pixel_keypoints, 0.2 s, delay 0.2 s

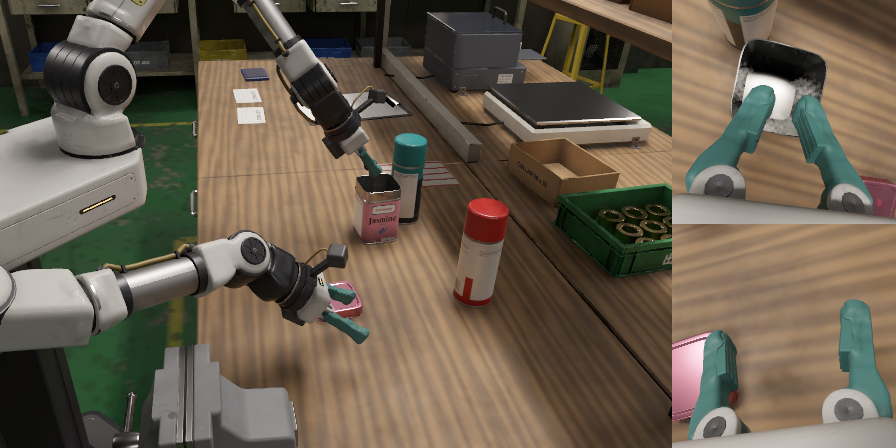R 24 132 868, 77 44 45, 19 51 -84, 72. L 65 -108 1101, 53 64 56, 27 50 -82, 14. Camera 624, 3 -86 -52

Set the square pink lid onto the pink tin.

R449585500 L507373524543446523537435522
